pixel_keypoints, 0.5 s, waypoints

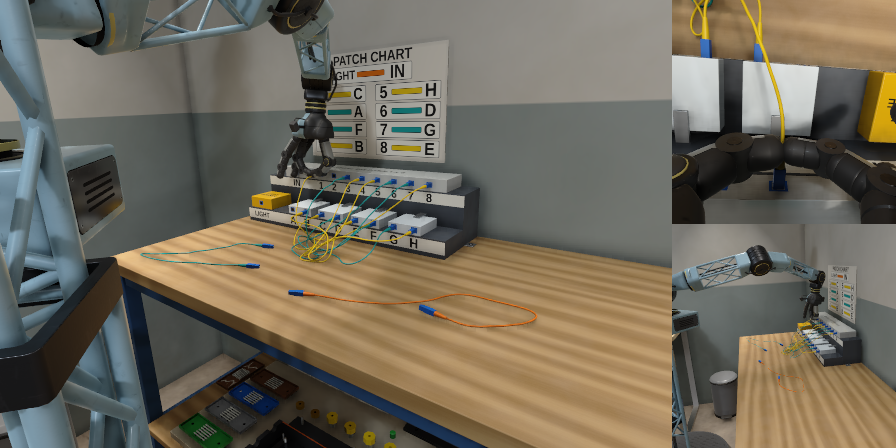R -70 -139 1205, -7 97 24, -80 -20 57, 0, tips 0 -12 158, 30 94 176, 0 7 161, -30 94 176. Base. Camera 347, -4 -96 -28

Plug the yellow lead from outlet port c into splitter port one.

R477361497478426497472424497t500499499i500525485m500503499r500526485 B500500500
